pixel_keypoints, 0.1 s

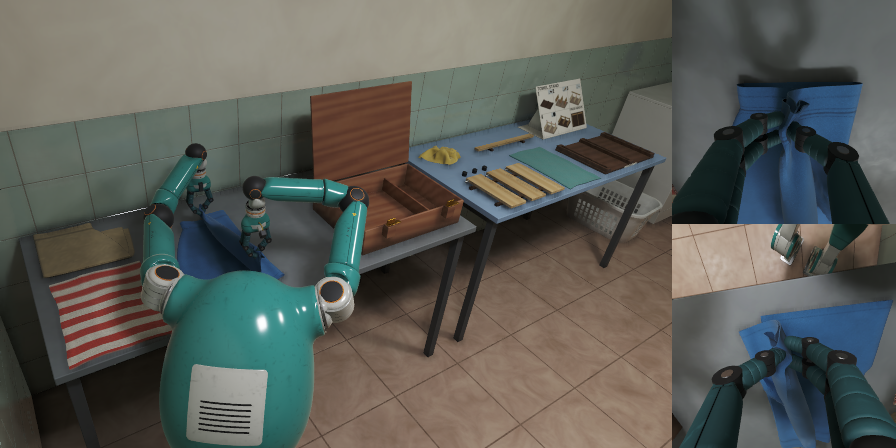R -255 87 1641, -7 82 57, -88 21 -42, 0, tips 0 -6 144, 12 8 146, -12 8 146. L -515 -54 1948, -8 84 54, 88 -20 44, 0, tips 0 10 145, 12 -8 147, -12 -7 146. Base. Camera 1153, 8 -83 -55

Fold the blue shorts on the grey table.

R419493499t500524485i500481490m500481491 L362436500367476500362478500t500472483i500522488m500521489
